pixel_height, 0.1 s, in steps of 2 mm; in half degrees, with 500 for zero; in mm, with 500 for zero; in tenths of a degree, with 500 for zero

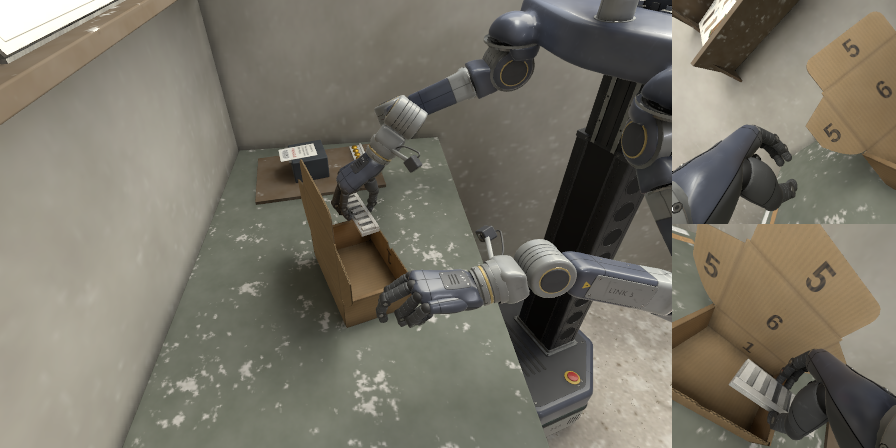R -2 584 744, -4 100 9, -95 -1 -31, 36, tips 15 17 124, 24 68 126, 6 69 125, -10 43 56, -22 42 50. L 49 550 416, -63 77 -6, 77 64 8, 25, tips 15 -27 124, 23 -67 125, 7 -67 125, -10 -40 66, -21 -39 59. Base. Camera 1575, -5 64 77, 100 9 0

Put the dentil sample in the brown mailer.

R360225494499499500485t502523495i499487496m499492497r500499500l500500500 L394315513500500500501t500500500i500499500m500500500r500500500l501500500 B500500500
